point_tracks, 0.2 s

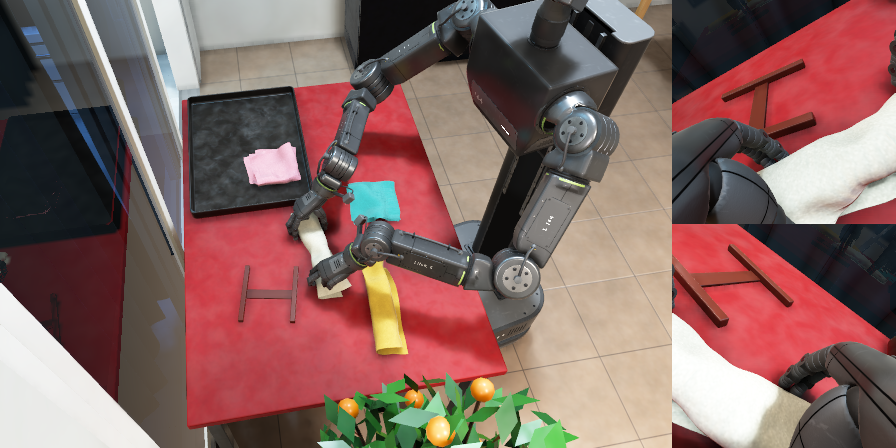R -67 18 1409, 6 73 68, -94 26 -20, 66, tips 12 1 105, 19 80 105, 5 80 105, -8 34 55, -18 33 50. L -17 125 1329, -8 42 91, 94 -27 20, 73, tips 12 4 104, 20 -81 106, 6 -81 105, -8 -34 56, -18 -33 50. Base. Camera 1161, 1 -59 -81
0: (304.4, 194.1, 1.327)
1: (324.8, 225.4, 1.417)
2: (292.9, 234.3, 1.400)
3: (0.012, 0.001, 0.105)
4: (0.019, 0.080, 0.105)
5: (0.005, 0.080, 0.105)
6: (-0.008, 0.034, 0.055)
7: (-0.018, 0.033, 0.050)
10: (331.2, 256.7, 1.221)
11: (345.8, 269.2, 1.339)
12: (309.6, 280.0, 1.320)
13: (0.012, 0.004, 0.104)
14: (0.020, -0.081, 0.106)
15: (0.006, -0.081, 0.105)
16: (-0.008, -0.034, 0.056)
17: (-0.018, -0.033, 0.050)
base: (0.000, 0.000, 0.000)

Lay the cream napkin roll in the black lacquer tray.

0: (304.4, 194.2, 1.327)
1: (323.4, 225.9, 1.417)
2: (294.5, 234.0, 1.401)
3: (0.012, 0.006, 0.105)
4: (0.020, 0.076, 0.105)
5: (0.005, 0.075, 0.105)
10: (331.2, 256.7, 1.221)
11: (345.7, 269.2, 1.339)
12: (309.6, 280.1, 1.320)
13: (0.012, 0.009, 0.104)
14: (0.020, -0.077, 0.106)
15: (0.006, -0.077, 0.105)
16: (-0.009, -0.034, 0.055)
